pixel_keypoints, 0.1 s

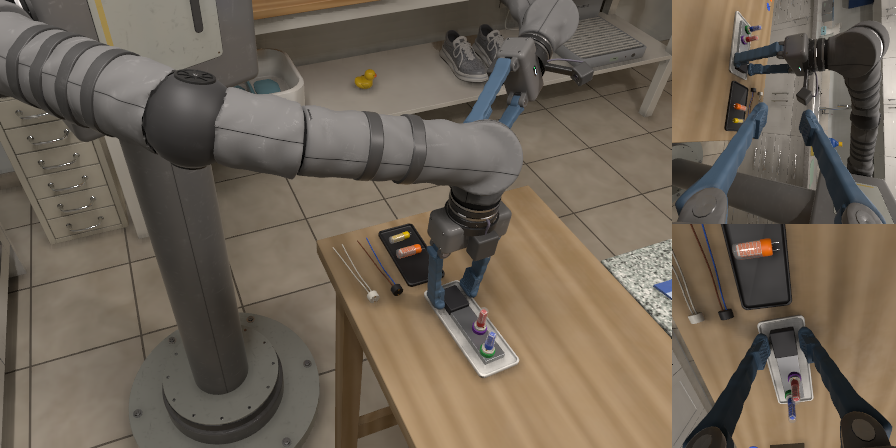R 173 97 857, -1 71 71, 92 -27 28, 39. L 220 -134 875, -52 79 -33, -42 -57 -70, 44. Camera 695, 0 -72 -70

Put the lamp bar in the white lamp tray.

R630479468599579471634561471 L677282500
